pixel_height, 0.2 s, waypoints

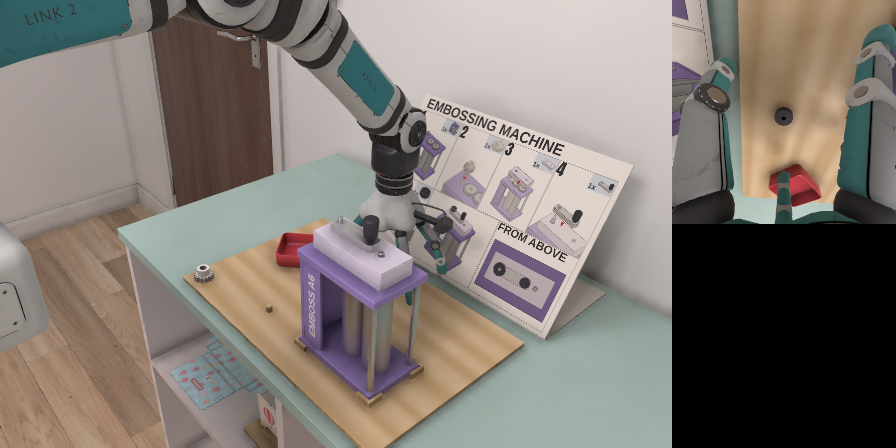R 96 593 849, 0 100 0, -100 0 8, 158, tips 0 -90 147, 110 -36 132, 53 72 146, -52 72 147, -112 -36 130. Base. Camera 653, 0 52 86, 100 -1 0

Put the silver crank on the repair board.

R389256075500500500487t500512500i502500498m495493500r505493500l500500500 B501500500
